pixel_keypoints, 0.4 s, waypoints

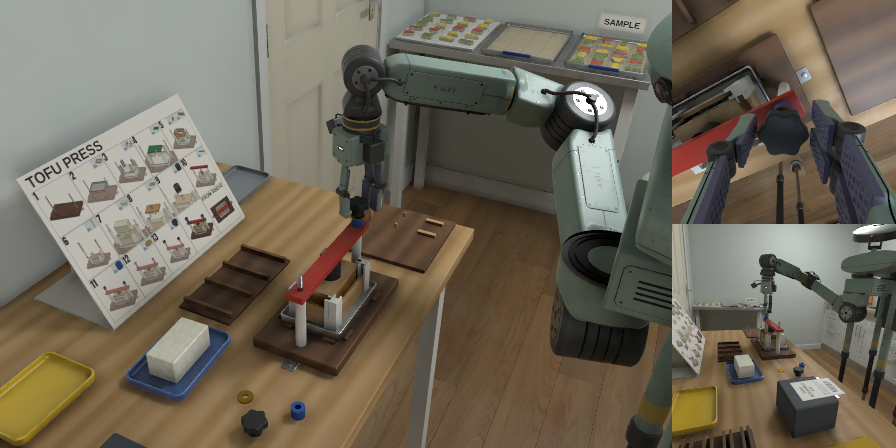R 40 -38 1215, -1 84 54, 81 -31 51, 47. Base. Camera 802, 1 -84 -54

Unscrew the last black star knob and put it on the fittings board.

R523377500503463520539471480 B500500500
